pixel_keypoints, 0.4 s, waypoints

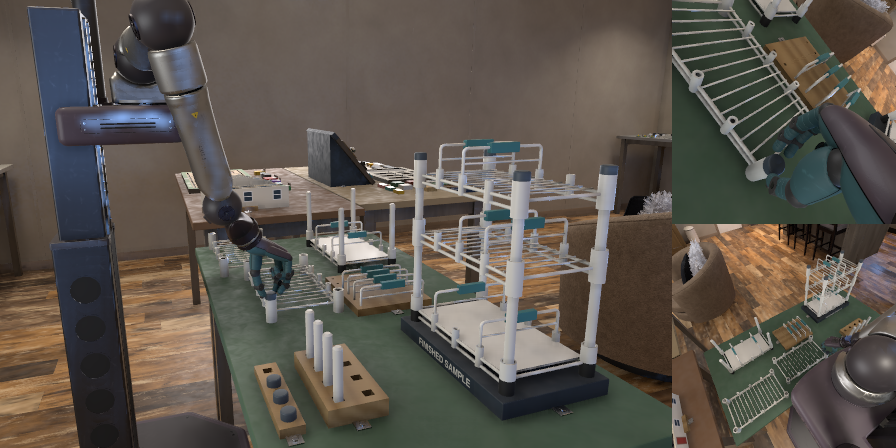R -146 146 1148, 2 97 23, 74 -16 65, 25, tips 15 27 125, 24 66 126, 6 68 125, -10 40 66, -21 39 60. Base. Camera 481, -1 -97 -23

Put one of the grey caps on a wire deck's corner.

R432522501430602507438597495t500504499i500494499m500494500r500500500l500500500 B500500500
